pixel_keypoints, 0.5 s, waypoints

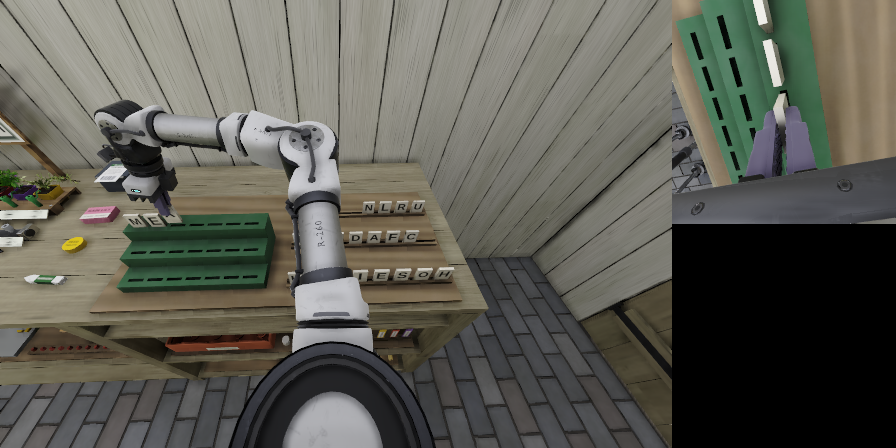R -434 -38 592, -19 67 72, -4 -73 68, 6. Base. Camera 596, 0 -67 -74

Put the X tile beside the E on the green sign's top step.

R315423516331485518333477509 B500500500
